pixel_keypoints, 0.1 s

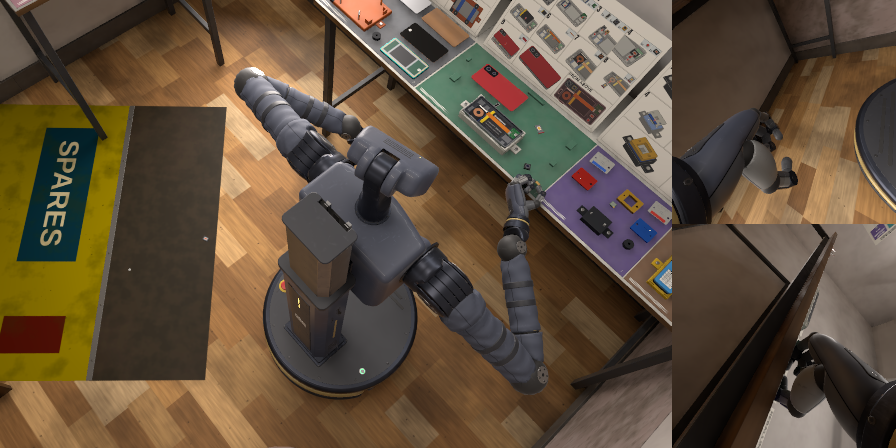R 547 -114 1539, 82 -54 21, -58 -76 31, 2, tips 18 33 107, 18 57 108, 7 44 68, -10 42 60, -22 41 54. L 132 -167 1854, -4 52 85, -100 -6 -1, 17, tips 17 -24 106, 17 -70 108, 6 -43 74, -10 -40 66, -21 -39 60. Base. Camera 2164, 4 -40 -92

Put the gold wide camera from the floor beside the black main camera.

R667471500702439501698433499t500502499i501496498m500500500r500500499l500500500 L543388500533422500546423500t500500500i500500501m500500500r500500500l501500499 B500500500
